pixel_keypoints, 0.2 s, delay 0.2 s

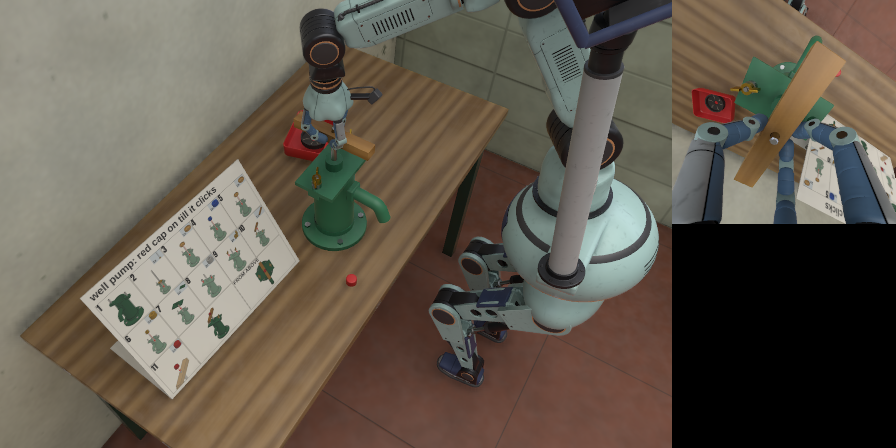R -10 -179 1211, 5 54 84, -54 73 -43, 24, tips 0 -29 146, 12 10 143, -11 10 143. Base. Camera 1897, 0 -60 -80

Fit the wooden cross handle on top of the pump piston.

R490306500503354503486385496t500491500i513507502m486507502 B500500500
